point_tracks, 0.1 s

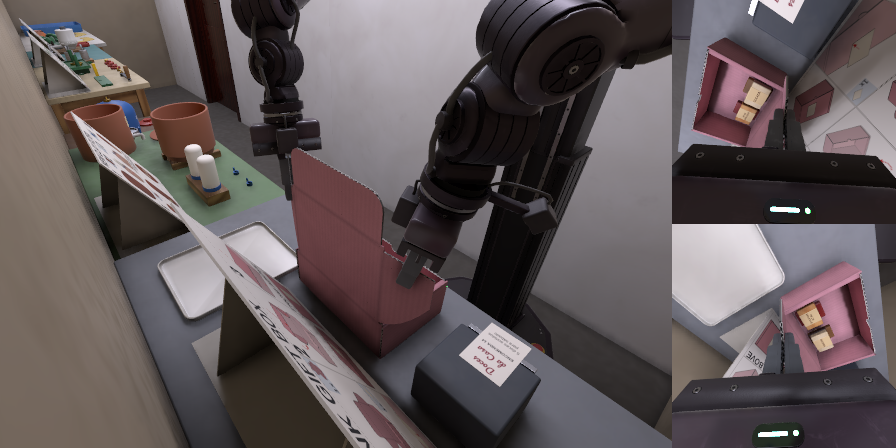R -77 -56 625, 7 92 38, 97 -14 17, 2. L 91 65 451, -20 73 65, -43 53 -73, 2. Base. Camera 510, -2 -81 -59
0: (282.8, 121.1, 0.580)
1: (285.1, 192.1, 0.623)
2: (297.6, 190.5, 0.626)
10: (444.7, 201.2, 0.373)
11: (404.4, 279.6, 0.443)
12: (409.3, 268.5, 0.459)
base: (0.000, 0.000, 0.000)

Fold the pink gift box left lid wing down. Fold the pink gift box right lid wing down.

0: (288.6, 120.8, 0.579)
1: (288.7, 191.6, 0.624)
2: (300.1, 191.0, 0.625)
10: (446.0, 197.7, 0.380)
11: (406.8, 277.1, 0.448)
12: (408.8, 266.6, 0.463)
